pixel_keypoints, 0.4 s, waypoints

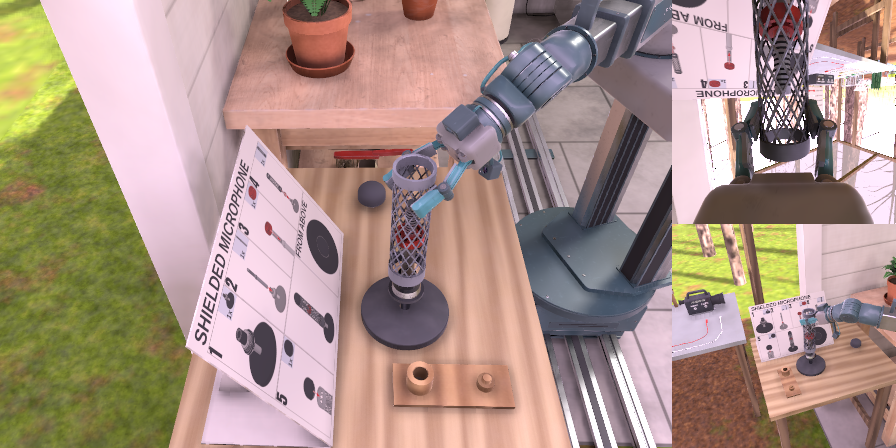R 97 -43 750, -74 67 4, 51 60 -62, 54. Camera 794, -4 -70 -71

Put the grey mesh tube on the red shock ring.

R633391531557458527584498536
